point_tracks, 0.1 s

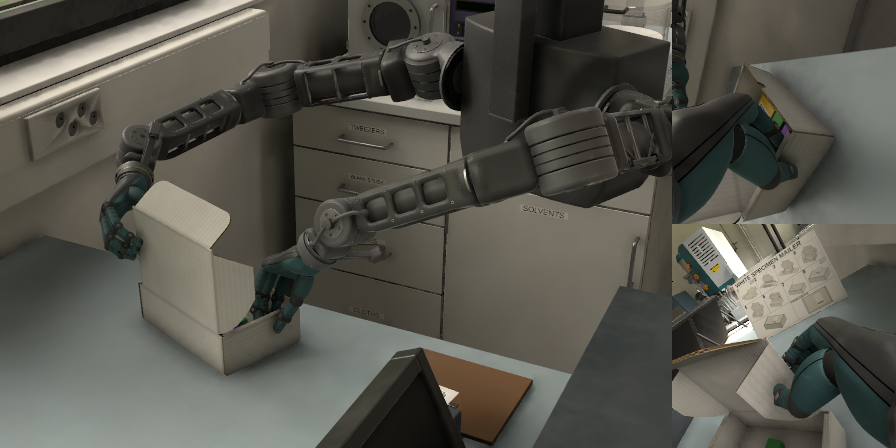R -303 23 1576, 61 67 -42, -74 30 -60, 15, tips 16 39 120, 21 68 124, 4 70 123, -12 73 121. L -97 153 1541, -34 94 9, 56 28 -78, 3, tips 16 -35 124, 21 -54 126, 5 -52 125, -13 -50 122. Base. Camera 859, -1 -90 -43
0: (108.4, 188.6, 1.626)
1: (156.2, 233.9, 1.586)
2: (137.5, 240.7, 1.565)
3: (0.016, 0.039, 0.120)
4: (0.021, 0.068, 0.124)
5: (0.004, 0.070, 0.123)
6: (-0.012, 0.073, 0.121)
10: (298.8, 249.0, 1.530)
11: (277.2, 322.8, 1.532)
12: (269.6, 317.6, 1.550)
13: (0.016, -0.035, 0.124)
14: (0.021, -0.054, 0.126)
15: (0.005, -0.052, 0.125)
16: (-0.013, -0.050, 0.122)
base: (0.000, 0.000, 0.000)

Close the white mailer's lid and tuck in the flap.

0: (110.1, 189.6, 1.625)
1: (154.0, 236.4, 1.580)
2: (143.0, 240.5, 1.568)
3: (0.017, 0.046, 0.119)
4: (0.021, 0.056, 0.122)
5: (0.004, 0.064, 0.123)
6: (-0.012, 0.066, 0.121)
10: (299.5, 253.6, 1.533)
11: (277.9, 327.0, 1.537)
12: (271.4, 322.5, 1.552)
13: (0.020, -0.069, 0.108)
14: (0.019, -0.033, 0.116)
15: (0.005, -0.043, 0.120)
16: (-0.012, -0.046, 0.120)
